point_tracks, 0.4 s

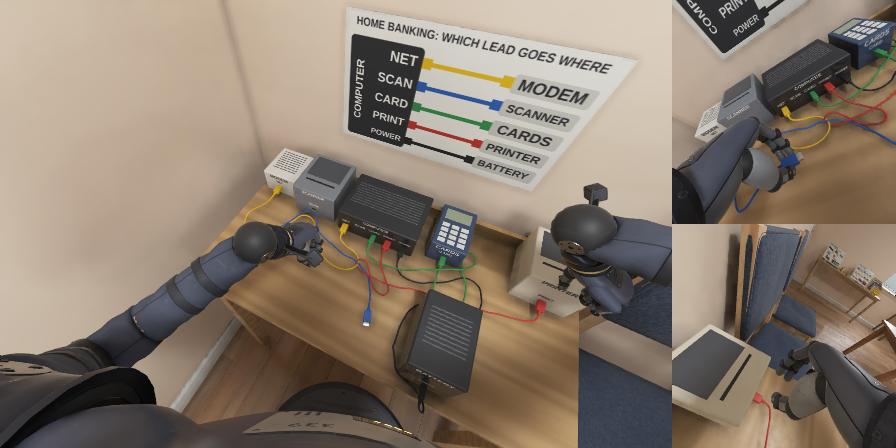R 469 129 561, 8 46 88, 86 41 -29, 24, tips 15 27 124, 24 67 126, 6 66 125, -10 40 66, -21 39 60. L -58 80 694, 13 63 77, -39 74 -54, 12, tips 15 -32 124, 24 -59 125, 6 -59 125, -10 -41 57, -22 -41 51. Base. Head 9 54. Camera 684, 0 -58 -81
0: (624.6, 269.3, 0.456)
1: (562.6, 283.8, 0.568)
2: (587.7, 294.5, 0.555)
3: (0.015, 0.027, 0.124)
4: (0.024, 0.067, 0.126)
5: (0.006, 0.066, 0.125)
6: (-0.010, 0.040, 0.066)
7: (-0.021, 0.039, 0.060)
10: (299.9, 225.2, 0.602)
11: (308.1, 261.4, 0.686)
12: (313.9, 250.8, 0.703)
13: (0.015, -0.032, 0.124)
14: (0.024, -0.059, 0.125)
15: (0.006, -0.059, 0.125)
16: (-0.010, -0.041, 0.057)
17: (-0.022, -0.041, 0.051)
base: (0.000, 0.000, 0.000)
head: (0.150, 0.950)

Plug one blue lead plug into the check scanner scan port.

0: (624.7, 269.3, 0.455)
1: (562.7, 283.8, 0.568)
2: (587.7, 294.5, 0.555)
10: (296.0, 208.1, 0.595)
11: (307.8, 243.1, 0.685)
12: (308.9, 236.1, 0.696)
13: (0.017, -0.051, 0.118)
14: (0.022, -0.049, 0.122)
15: (0.006, -0.049, 0.121)
16: (-0.010, -0.042, 0.056)
head: (0.148, 0.950)
